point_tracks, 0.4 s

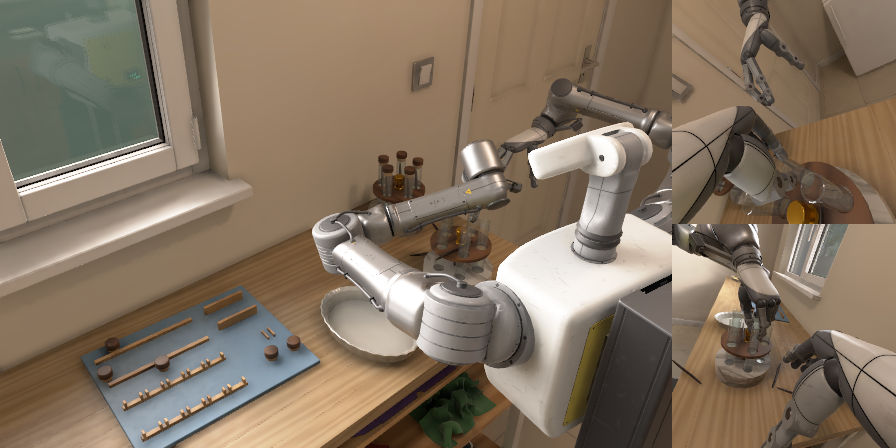R 465 -109 1602, -11 97 20, -97 -6 -23, 104, tips 9 -10 133, 25 112 135, 6 113 135, -11 113 131. L 337 -24 1498, -10 79 60, -34 54 -77, 7, tips 16 -37 133, 16 -72 135, 7 -49 68, -11 -47 60. Base. Camera 1799, -1 -84 -54
0: (521.7, 134.7, 1.577)
1: (535.2, 182.7, 1.616)
2: (492.2, 179.1, 1.587)
3: (0.009, -0.010, 0.133)
4: (0.025, 0.112, 0.135)
5: (0.006, 0.113, 0.135)
6: (-0.011, 0.113, 0.131)
10: (485.7, 171.3, 1.426)
11: (472.7, 216.0, 1.487)
12: (474.6, 210.0, 1.508)
13: (0.016, -0.037, 0.133)
14: (0.016, -0.072, 0.135)
15: (0.007, -0.049, 0.068)
16: (-0.011, -0.047, 0.060)
base: (0.000, 0.000, 0.000)

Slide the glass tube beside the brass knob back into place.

0: (521.9, 134.7, 1.577)
1: (535.4, 182.7, 1.616)
2: (492.4, 179.1, 1.587)
5: (0.007, 0.113, 0.135)
10: (487.9, 174.7, 1.427)
11: (474.7, 218.2, 1.491)
12: (476.1, 213.8, 1.507)
13: (0.021, -0.077, 0.112)
14: (0.025, -0.027, 0.111)
